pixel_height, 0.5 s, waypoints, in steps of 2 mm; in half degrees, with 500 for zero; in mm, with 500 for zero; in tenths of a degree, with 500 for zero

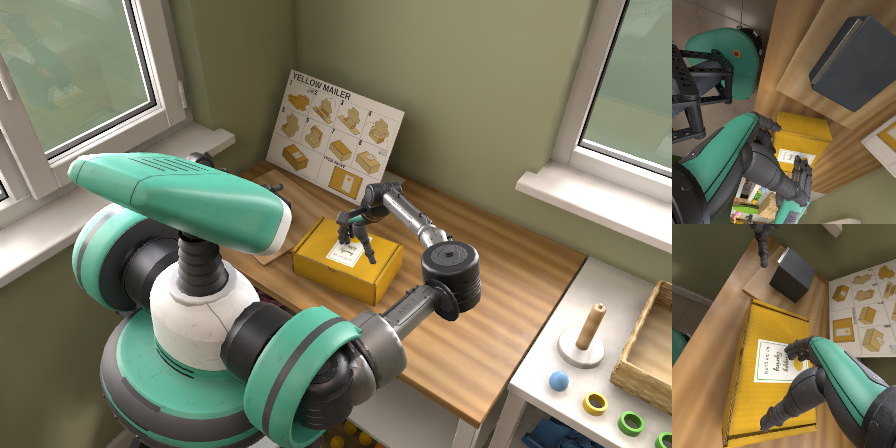R 44 980 984, 11 98 -16, -58 19 79, 96, tips 15 -13 123, 21 106 124, 7 99 126, -13 107 122, -28 104 102. L -160 907 1051, 92 30 25, 21 -92 32, 71, tips 15 12 123, 15 -105 124, 6 -43 74, -10 -40 66, -21 -39 60. Base. Camera 1886, -1 67 74, 100 1 0

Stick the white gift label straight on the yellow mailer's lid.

R374234471501508500500t500499500i500501500m497510499r500501500l500500500 L274208489500500500499t500500501i500499500m500500500r500500500l500500500 B500500500
